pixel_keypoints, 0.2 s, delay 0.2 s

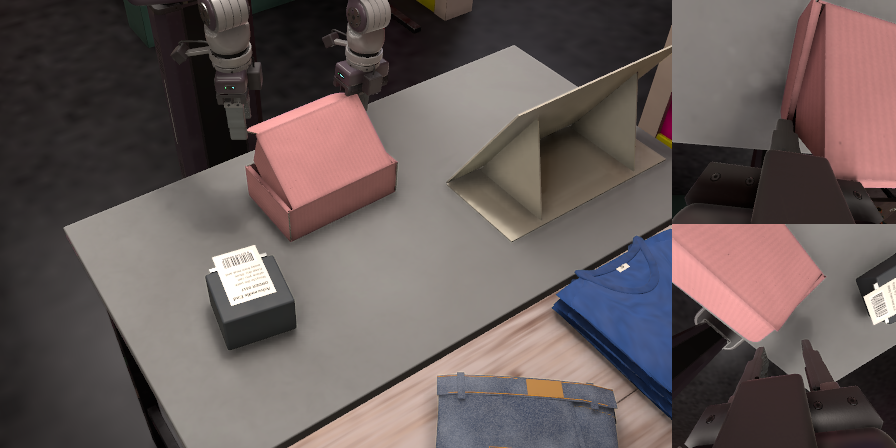R -168 -179 1350, 3 70 71, -2 71 -70, 49. L 41 -215 1534, -8 74 67, -82 33 -46, 0. Base. Camera 1029, -1 -71 -71

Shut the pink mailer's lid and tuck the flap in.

R431234516425297523447346506 L526260500514341499525337501 B500500500
